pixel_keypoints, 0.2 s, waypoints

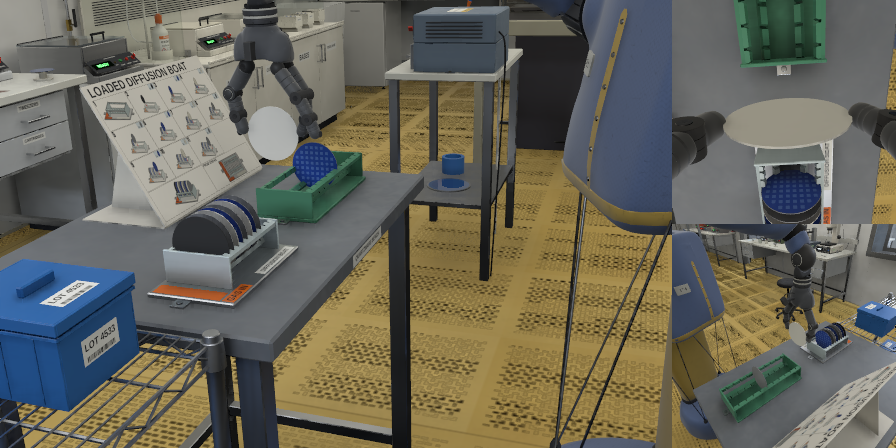R -121 -178 1424, 5 94 34, 89 12 -45, 115, tips 0 -57 177, 15 59 179, -15 103 172. Base. Camera 505, -4 -94 -34

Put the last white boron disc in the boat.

R414265468391365467449372471t500505500i500493500m500500500 B500500500
